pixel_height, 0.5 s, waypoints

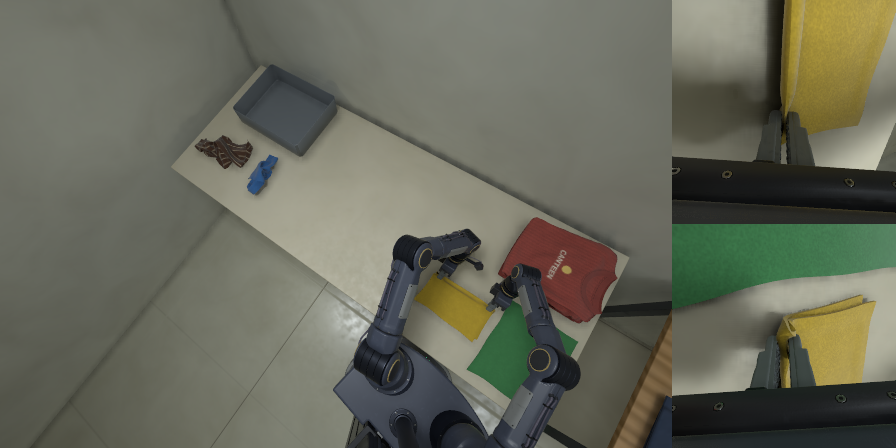R 431 1315 67, -29 87 -41, -52 -50 -69, 9. L 259 1316 192, -29 87 -41, -52 -50 -70, 5. Base. Camera 1341, -12 94 31, 99 13 0

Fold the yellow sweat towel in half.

R490305027500500500531 L440274027499500501535 B500500500
